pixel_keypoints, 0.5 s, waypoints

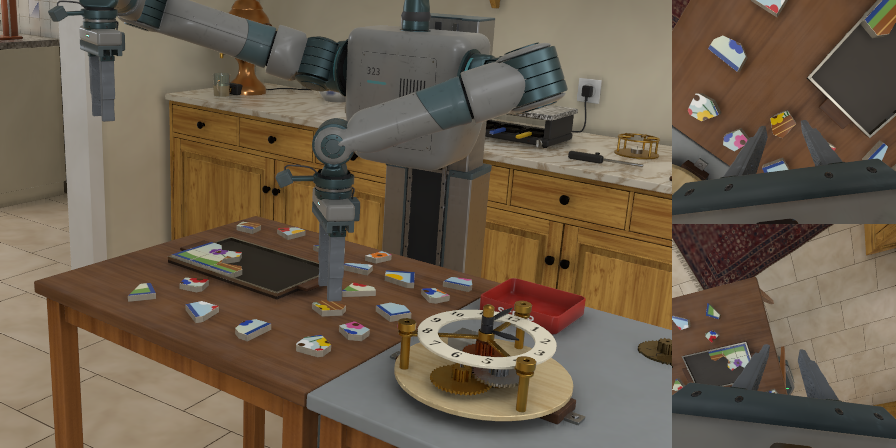R -466 -223 1780, -4 96 29, -51 -27 82, 53. L -11 109 1563, -4 96 29, -22 -29 93, 63. Base. Camera 607, 4 -96 -29

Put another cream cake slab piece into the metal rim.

R266242500 L494515505 B500500500
